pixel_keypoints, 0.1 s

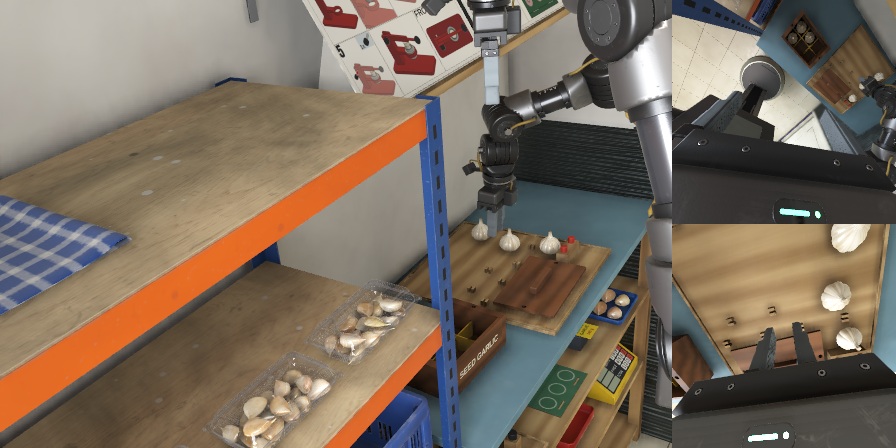R 381 11 1738, 7 87 49, 59 -43 68, 24. L 241 -217 1128, 12 88 45, 17 -47 87, 110. Base. Camera 1811, -12 -88 -45

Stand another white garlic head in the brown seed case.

R665424529662496527669484526 L651173500 B500500500
